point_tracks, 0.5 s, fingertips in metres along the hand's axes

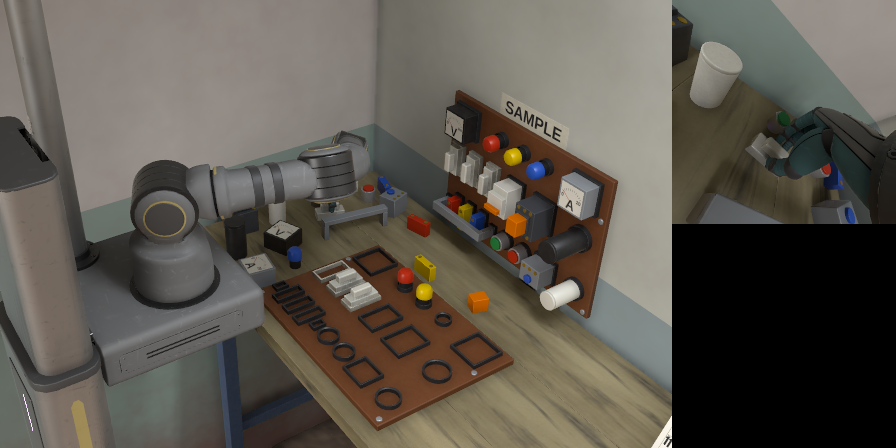R -14 -46 1943, -1 83 55, -24 -54 81, 20, tips 13 21 104, 17 55 105, 3 54 106. Base. Camera 1081, 0 -83 -56
0: (328.8, 153.8, 1.876)
1: (330.9, 207.0, 1.926)
2: (326.6, 197.3, 1.959)
3 thumb: (0.013, 0.021, 0.104)
4 index: (0.017, 0.055, 0.105)
5 middle: (0.003, 0.054, 0.106)
base: (0.000, 0.000, 0.000)

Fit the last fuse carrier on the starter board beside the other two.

0: (328.8, 154.6, 1.877)
1: (329.8, 205.2, 1.935)
2: (327.7, 200.5, 1.952)
3 thumb: (0.012, 0.023, 0.104)
4 index: (0.017, 0.045, 0.105)
5 middle: (0.004, 0.049, 0.105)
